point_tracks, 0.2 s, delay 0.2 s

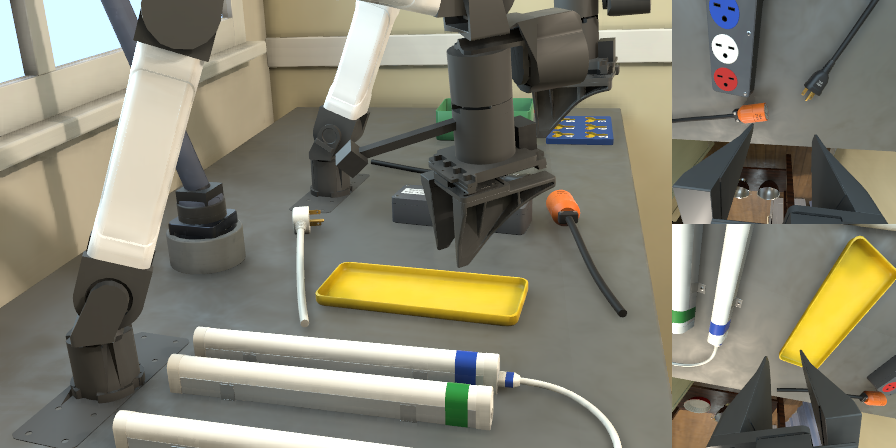R 116 23 787, 15 88 44, -34 -38 86, 40. L 300 -144 1121, 12 93 34, 40 -36 84, 75. Camera 404, -6 -93 -35
0: (440.7, 134.0, 0.734)
1: (465.6, 258.5, 0.761)
2: (437.5, 234.4, 0.813)
10: (542.5, 36.6, 1.081)
11: (551.0, 113.8, 1.161)
12: (539.3, 130.5, 1.081)

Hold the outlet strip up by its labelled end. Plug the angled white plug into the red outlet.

0: (417.7, 131.9, 0.792)
1: (449.3, 241.7, 0.830)
2: (412.2, 223.0, 0.875)
10: (516.8, 34.6, 1.065)
11: (533.3, 111.6, 1.144)
12: (518.0, 129.9, 1.066)
